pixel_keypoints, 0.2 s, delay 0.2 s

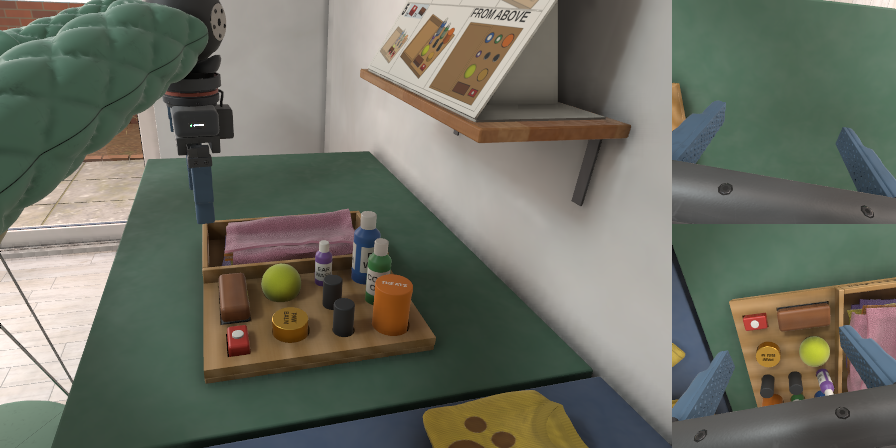R -175 -36 600, -4 89 45, -34 -43 83, 100. L -343 -230 1025, -3 90 43, -12 -43 89, 105. Base. Camera 460, 4 -90 -44

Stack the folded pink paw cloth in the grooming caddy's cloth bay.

R297332392316522385308454413 L330246539342320539328339537 B500500500
